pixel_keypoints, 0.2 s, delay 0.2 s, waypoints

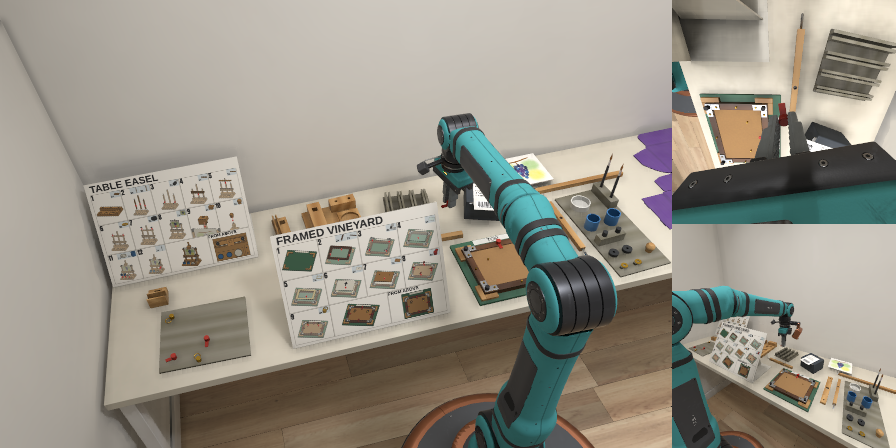R 306 -63 1523, 5 71 70, -45 -61 65, 13. Base. Camera 2008, -6 -71 -70

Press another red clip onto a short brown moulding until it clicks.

R669439502664492505660485499 B500500500
